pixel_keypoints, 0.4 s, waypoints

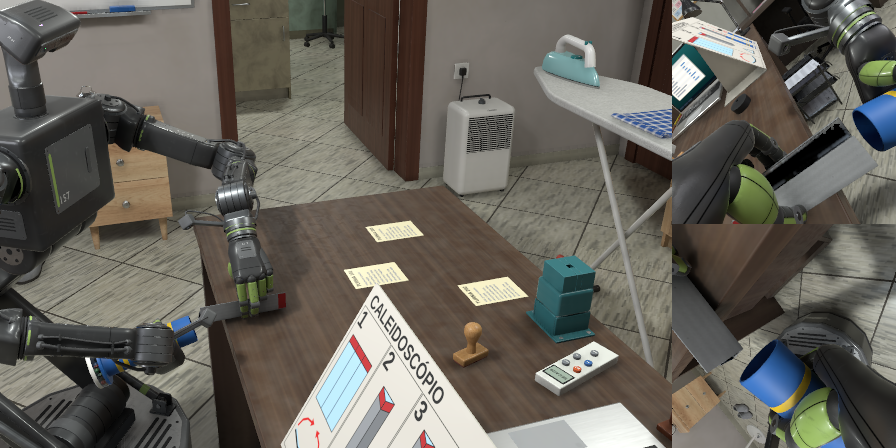R -342 207 1416, -42 -37 83, 27 82 50, 14, tips 16 33 122, 21 62 123, 4 61 122, -12 59 119, -28 72 109. L -177 168 1428, 4 94 34, -31 -31 90, 31, tips 15 -13 125, 20 -59 125, 4 -58 124, -10 -40 65, -21 -39 58. Base. Camera 796, 0 -90 -44

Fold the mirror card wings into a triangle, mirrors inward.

R339705500322651502327662498t503520493i499489497r500498499l501497500 L404543501405611516415643485t501520499i502472501m501469501r500500501l500500500 B500500500
